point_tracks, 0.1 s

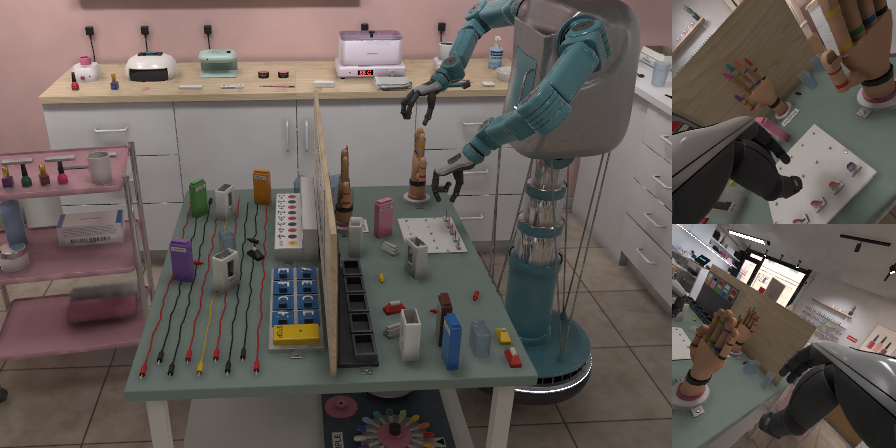R 262 -343 2261, -26 96 7, -82 -18 -54, 58, tips 15 10 124, 21 83 125, 4 83 125. L 305 -74 1945, -2 90 44, 100 3 -1, 12, tips 15 -27 125, 15 -65 126, 6 -43 74. Base. Camera 921, 0 -89 -45
0: (425.6, 81.2, 2.253)
1: (424.7, 120.5, 2.283)
2: (406.4, 114.1, 2.240)
3: (0.015, 0.010, 0.124)
4: (0.021, 0.083, 0.125)
5: (0.004, 0.083, 0.125)
10: (448.3, 156.1, 1.892)
11: (450.0, 196.7, 1.945)
12: (438.5, 196.3, 1.946)
13: (0.015, -0.027, 0.125)
14: (0.015, -0.065, 0.126)
15: (0.006, -0.043, 0.074)
base: (0.000, 0.000, 0.000)

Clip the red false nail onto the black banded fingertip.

0: (425.6, 81.3, 2.253)
1: (424.7, 120.6, 2.283)
2: (406.5, 114.2, 2.240)
10: (453.8, 171.2, 1.868)
11: (455.2, 211.6, 1.921)
12: (445.6, 211.7, 1.921)
13: (0.015, -0.032, 0.125)
14: (0.015, -0.061, 0.126)
15: (0.007, -0.043, 0.075)
